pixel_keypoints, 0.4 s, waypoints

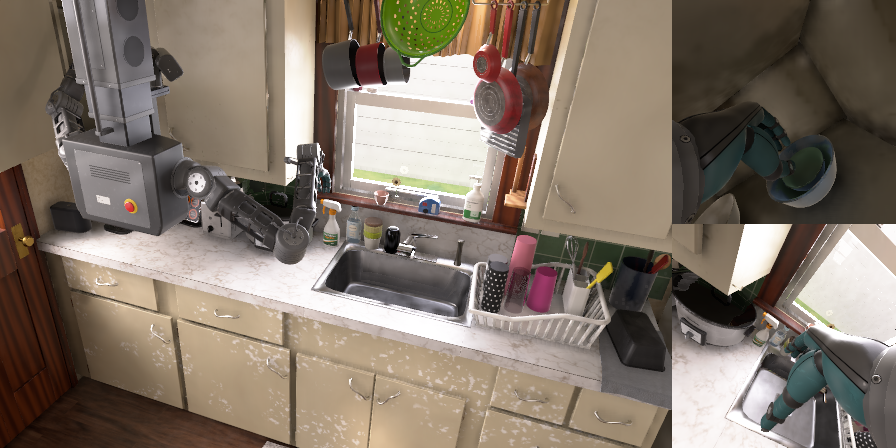R -76 -108 1870, -4 89 46, 35 -42 84, 96, tips 15 -12 123, 21 106 124, 4 106 125, -13 107 122. L -837 -731 2177, 14 56 82, -31 81 -50, 23, tips 15 -28 124, 21 -66 125, 4 -66 125, -13 -67 121. Base. Camera 1176, 4 -89 -46

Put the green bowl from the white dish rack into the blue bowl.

R479410500 L286215478298257480306238483t500514500i500486500m500486500r500486500
